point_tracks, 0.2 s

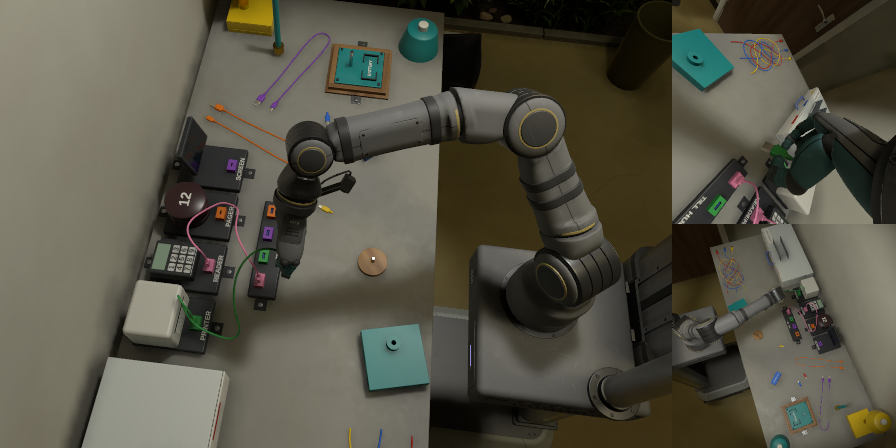R -84 54 926, -25 31 92, -11 93 -34, 5, tips 16 27 91, 15 50 92, 6 38 52. Base. Camera 1047, 4 -44 -90
0: (298.1, 234.6, 0.816)
1: (284.9, 248.6, 0.931)
2: (282.9, 262.9, 0.922)
3: (0.016, 0.027, 0.091)
4: (0.015, 0.050, 0.092)
5: (0.006, 0.038, 0.052)
base: (0.000, 0.000, 0.000)

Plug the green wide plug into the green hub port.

0: (299.3, 228.2, 0.890)
1: (265.7, 235.3, 0.990)
2: (264.3, 246.2, 0.985)
3: (0.016, 0.039, 0.085)
4: (0.017, 0.039, 0.086)
